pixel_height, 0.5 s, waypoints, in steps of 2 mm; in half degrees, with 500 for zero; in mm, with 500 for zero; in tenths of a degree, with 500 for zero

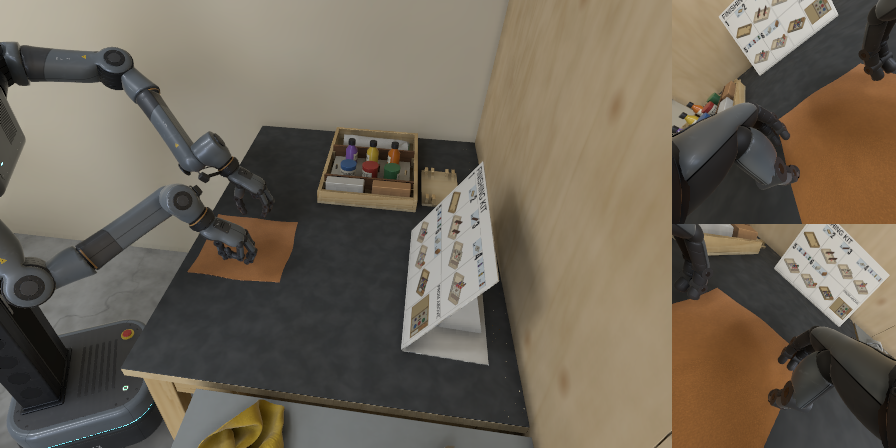R -252 808 834, 0 100 4, 100 0 -9, 42, tips 17 18 124, 26 76 125, 6 76 125, -13 40 67. L -233 805 1021, 1 100 -4, -100 1 9, 42, tips 17 -18 123, 26 -76 124, 6 -76 124, -13 -40 66. Base. Camera 1679, 1 64 77, 100 -1 0

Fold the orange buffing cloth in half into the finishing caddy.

R235264419500503501500t500500500i500500500m500500500r500500499 L253219420501503501500t500500500i500500500m500500500r500500500 B500500500
